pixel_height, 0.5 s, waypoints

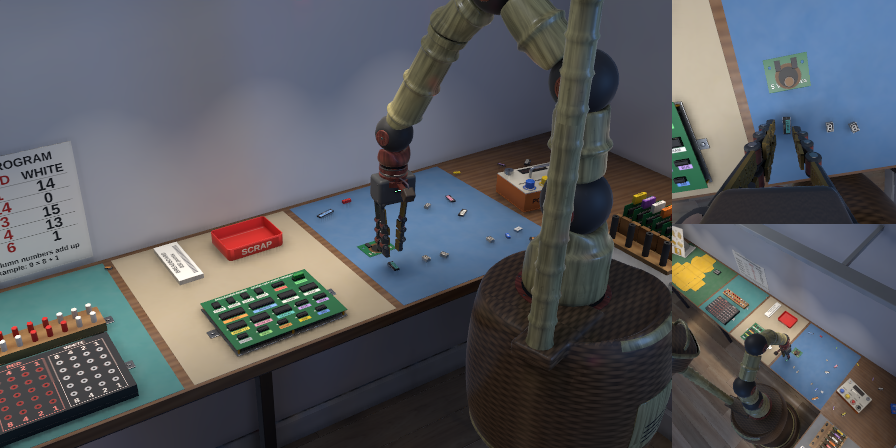R 116 925 1551, 0 100 0, 92 0 40, 27. Base. Camera 990, -1 49 87, 100 1 0

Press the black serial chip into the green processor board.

R393249047500501499500
